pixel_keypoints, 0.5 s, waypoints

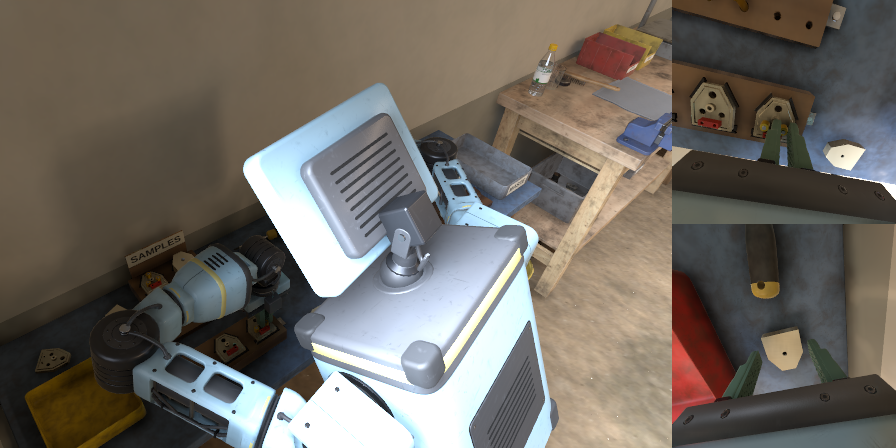R -57 -52 1418, -7 73 68, -66 -55 51, 64. L -163 218 1091, -7 72 69, 74 -42 52, 10. Base. Camera 973, 7 -73 -68

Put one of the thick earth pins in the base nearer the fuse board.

R482425500489484500471462500 L427590500436633503420648496
